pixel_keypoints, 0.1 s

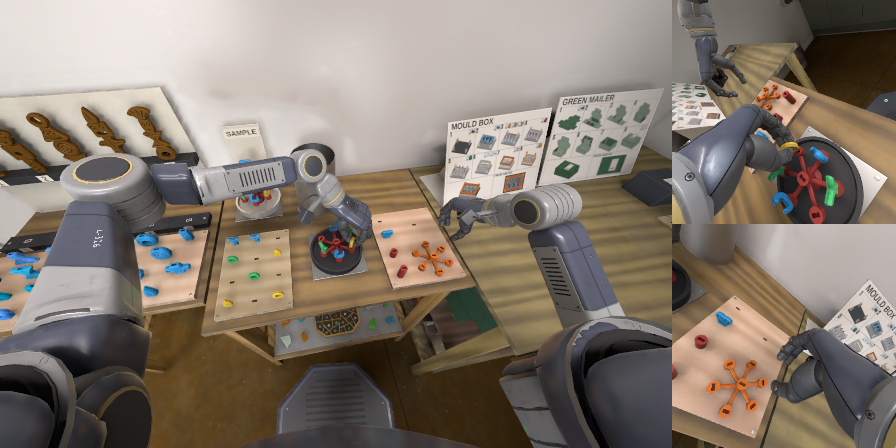R 304 14 598, 0 62 79, -18 -77 61, 33, tips 14 23 125, 24 70 126, 7 71 125, -10 40 66, -22 39 60. L 45 42 601, 0 62 78, -97 -19 15, 4, tips 15 -38 124, 24 -55 125, 7 -58 124, -10 -43 56, -22 -42 51. Base. Head -3 52. Camera 592, 0 -62 -79

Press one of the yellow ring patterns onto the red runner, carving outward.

R633459500616516505608497496t500500500i500500500m500500500r500500500l500500500 L519479507512523504518524507t501489496i498506497m500505498r500500500l500500500 B500500500
